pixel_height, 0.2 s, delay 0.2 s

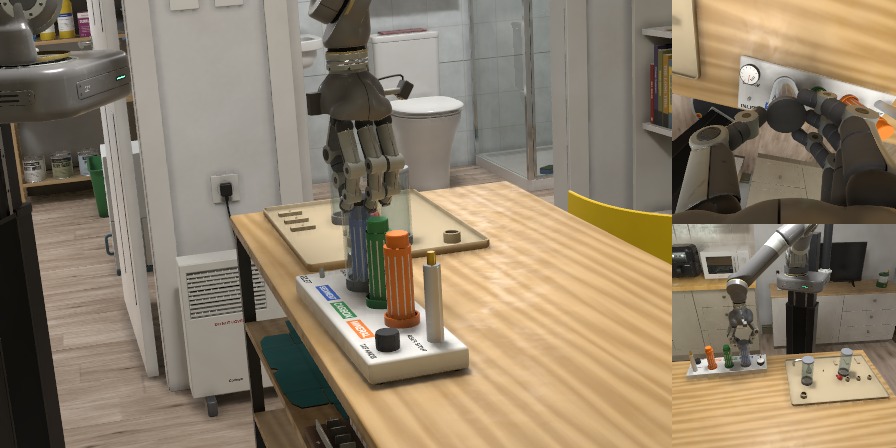R 5 360 1572, 1 100 -1, 44 -2 -90, 49, tips 0 -34 176, 30 25 176, 0 38 178, -30 23 176. Base. Camera 534, -2 25 97, 100 7 0

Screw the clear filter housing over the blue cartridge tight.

R359192173500606500486t500517495i500497499m500483497r500500500 B500500500
